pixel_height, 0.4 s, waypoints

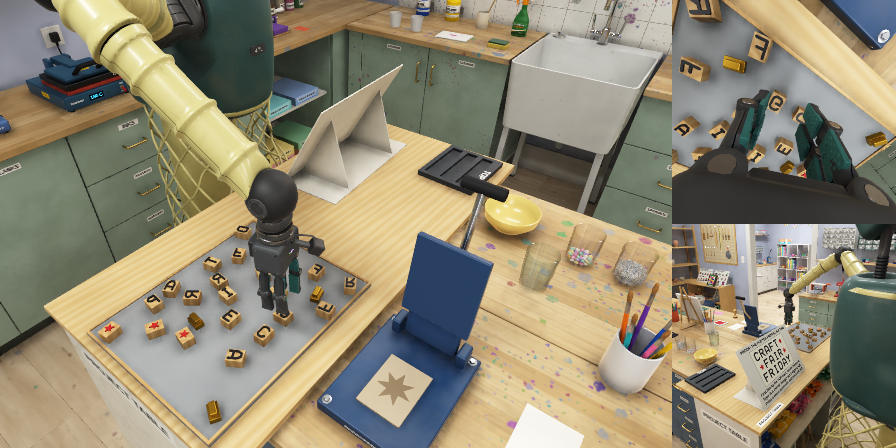R -106 666 629, 0 100 1, -35 1 -94, 46. Base. Camera 770, 0 62 79, 100 0 0

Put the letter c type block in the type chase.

R268316080499526500500 B500500500
